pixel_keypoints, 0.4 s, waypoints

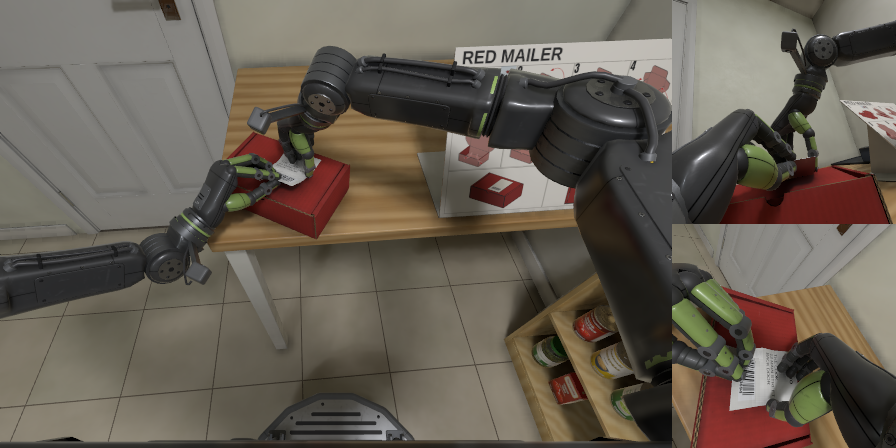R -67 -117 623, 5 64 77, -56 -62 55, 37, tips 15 19 125, 21 71 125, 4 72 125, -12 75 121, -27 76 109. L -113 -82 577, 78 -26 56, -4 88 47, 0, tips 15 -38 124, 21 -50 125, 4 -52 124, -13 -46 121, -28 -49 109. Base. Head 0 54. Camera 1325, 0 -59 -81

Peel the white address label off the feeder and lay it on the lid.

R455330516474427509457402515t500501499i500508501m500505502r500500500l500500500 L367444494436444507435403482t500517499i500481501m500486501r500480501l500483501 B500500500
